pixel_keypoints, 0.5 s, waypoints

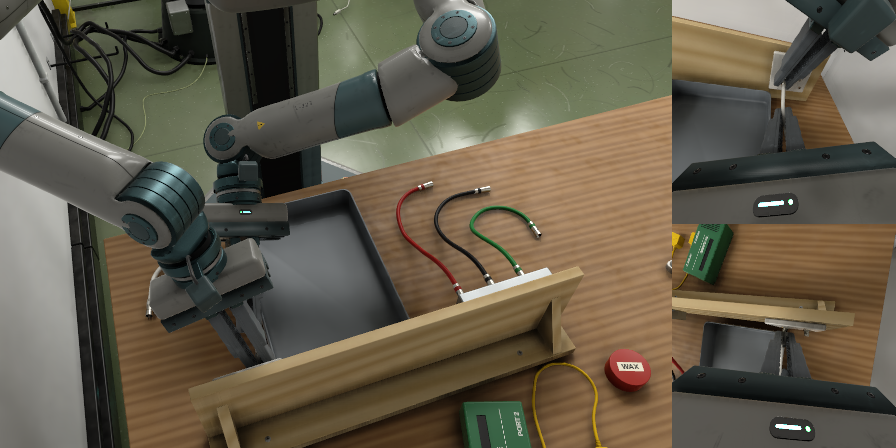R -97 175 754, 32 75 58, -92 40 -1, 11. L -120 137 815, 10 98 -16, -89 2 -46, 6. Base. Camera 1578, 0 -63 -77

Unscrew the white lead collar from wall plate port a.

R466586552435702511418701490 L406520499406648501420646497 B500500500
